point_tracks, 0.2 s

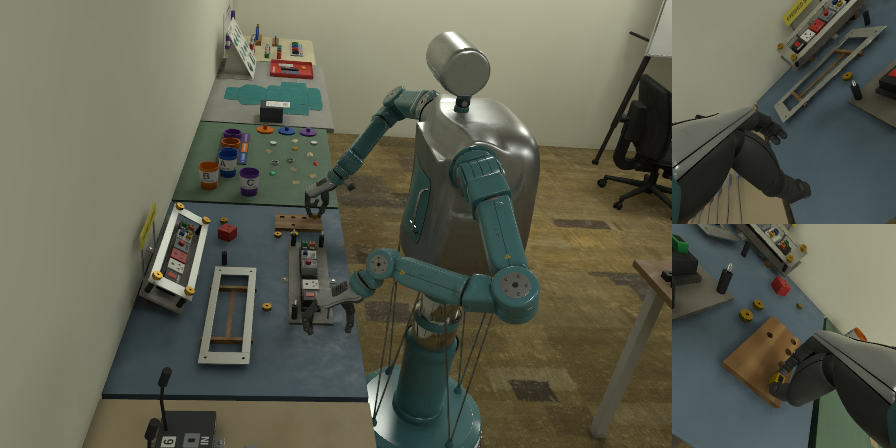R -72 -34 2081, -9 87 49, -99 -4 -11, 3, tips 16 35 124, 16 61 125, 6 44 71. L -16 243 1409, -9 87 49, 99 5 10, 73, tips 15 -3 124, 21 -91 126, 4 -91 125. Base. Camera 1023, 9 -87 -49
0: (316.8, 181.9, 2.022)
1: (317.5, 213.2, 2.082)
2: (311.0, 213.0, 2.079)
3: (0.016, 0.035, 0.124)
4: (0.016, 0.061, 0.125)
5: (0.006, 0.044, 0.071)
10: (332.9, 284.8, 1.350)
11: (347.9, 327.2, 1.413)
12: (308.5, 325.9, 1.404)
13: (0.015, -0.003, 0.124)
14: (0.021, -0.091, 0.126)
15: (0.004, -0.091, 0.125)
base: (0.000, 0.000, 0.000)

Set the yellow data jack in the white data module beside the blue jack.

0: (317.2, 179.2, 2.017)
1: (317.3, 210.7, 2.077)
2: (311.6, 210.5, 2.074)
3: (0.016, 0.045, 0.121)
4: (0.017, 0.051, 0.122)
5: (0.006, 0.044, 0.069)
10: (332.8, 284.8, 1.350)
11: (347.9, 327.2, 1.414)
12: (308.5, 325.9, 1.404)
13: (0.016, -0.003, 0.124)
15: (0.004, -0.090, 0.125)
